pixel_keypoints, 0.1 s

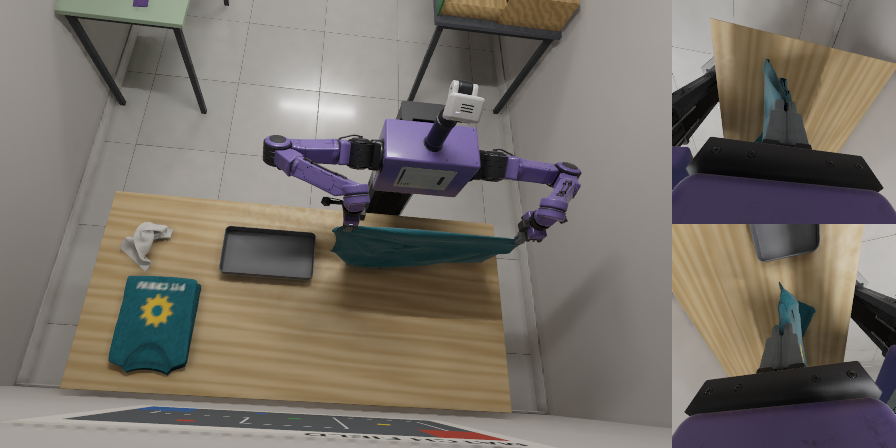R 40 11 1415, -10 48 87, 3 -87 48, 4. L 658 55 1461, -10 48 87, -3 87 -49, 4. Base. Camera 2479, 10 -37 -92

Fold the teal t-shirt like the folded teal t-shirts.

R513493517508520519509515515 L694512517678537518677532515 B500500500
